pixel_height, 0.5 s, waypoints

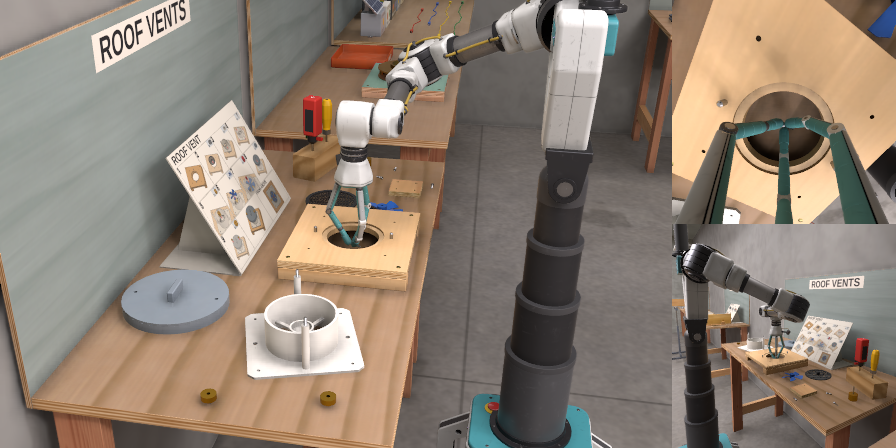R 40 818 1608, 0 100 0, 99 0 -15, 4, tips 0 -8 200, 7 4 199, -7 4 200. Base. Camera 850, 0 43 90, 100 0 0

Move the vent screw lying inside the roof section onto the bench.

R348223081500505499496t500501500i497498499m502498499
